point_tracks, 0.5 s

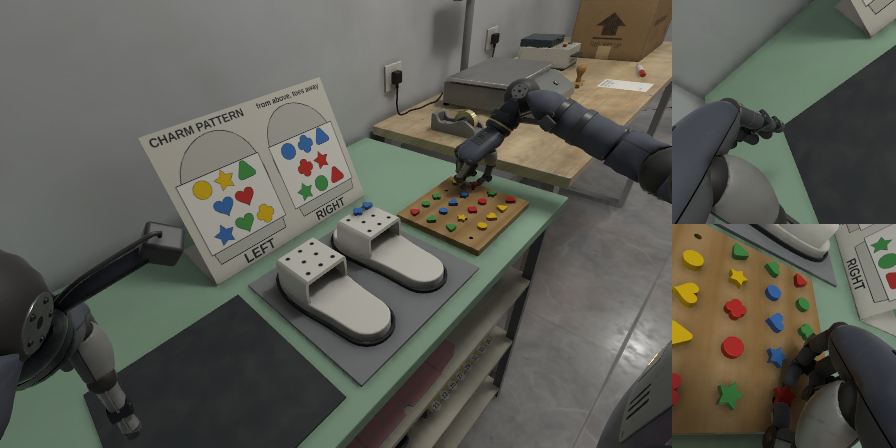R 327 -88 877, 7 81 58, -94 25 -23, 8, tips 18 31 106, 18 63 108, 6 44 66, -10 41 59, -21 40 54. L -225 158 364, 10 81 58, 68 37 -63, 96, tips 15 12 123, 21 -103 125, 4 -106 126, -13 -107 121, -28 -104 102. Camera 491, -10 -81 -58
0: (479.0, 139.0, 0.808)
1: (476.2, 185.1, 0.880)
2: (466.4, 187.6, 0.874)
3: (0.018, 0.031, 0.106)
4: (0.018, 0.063, 0.108)
5: (0.006, 0.044, 0.066)
6: (-0.010, 0.041, 0.059)
7: (-0.021, 0.040, 0.054)
10: (41.0, 298.2, 0.294)
11: (128.1, 423.1, 0.327)
12: (94.0, 347.4, 0.401)
13: (0.015, 0.012, 0.123)
14: (0.021, -0.103, 0.125)
15: (0.004, -0.106, 0.126)
16: (-0.013, -0.107, 0.121)
17: (-0.028, -0.104, 0.102)

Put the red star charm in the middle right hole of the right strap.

0: (460.5, 130.7, 0.760)
1: (458.5, 180.3, 0.832)
2: (449.4, 182.6, 0.827)
3: (0.017, 0.033, 0.105)
4: (0.018, 0.058, 0.106)
5: (0.006, 0.045, 0.065)
6: (-0.011, 0.042, 0.058)
7: (-0.021, 0.041, 0.053)
10: (40.8, 298.4, 0.294)
11: (127.9, 423.3, 0.327)
12: (93.9, 347.5, 0.400)
14: (0.021, -0.105, 0.125)
15: (0.004, -0.107, 0.126)
